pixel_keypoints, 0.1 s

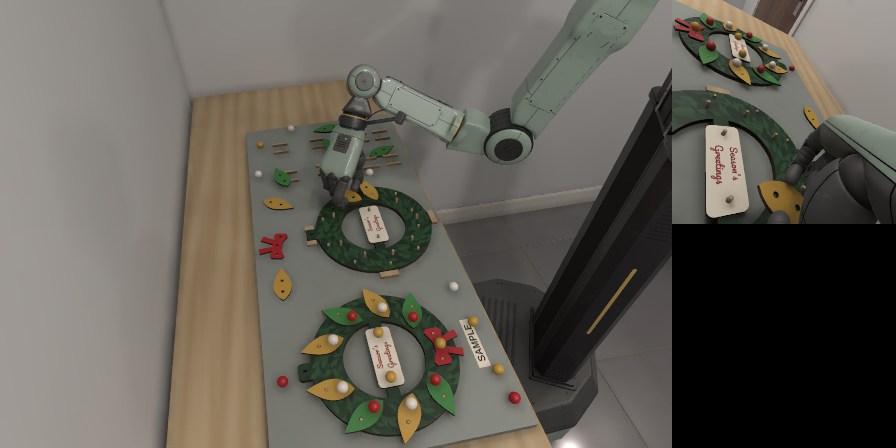R 30 -62 1047, 6 70 71, -48 64 -60, 18, tips 22 30 129, 23 81 131, 8 54 78, -14 50 70. Base. Camera 1636, -3 -69 -72

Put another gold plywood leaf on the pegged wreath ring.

R504419467508475465505485472t500502498i500495498m500500501r500500500 B500500500
